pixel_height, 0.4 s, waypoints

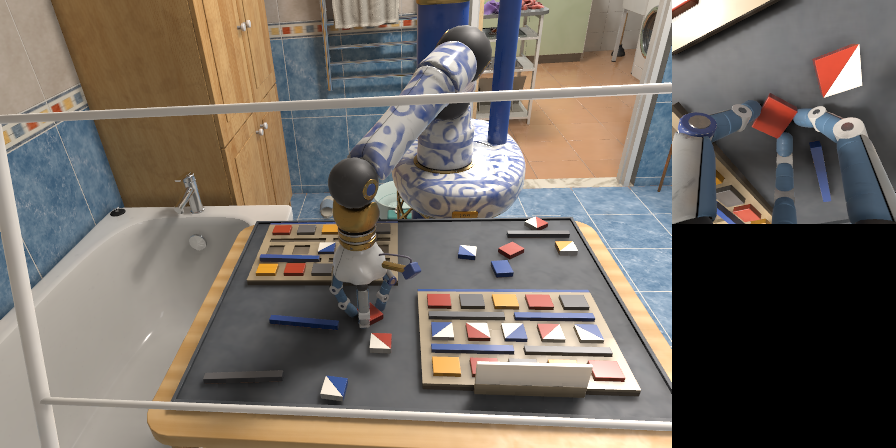R 1 567 631, 1 100 0, -85 1 -53, 33, tips 0 -34 147, 16 11 147, -17 11 147. Base. Camera 593, -4 52 85, 100 8 0

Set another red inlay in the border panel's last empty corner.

R366290054500476500482t500505498i496495498m505496497 B500500500
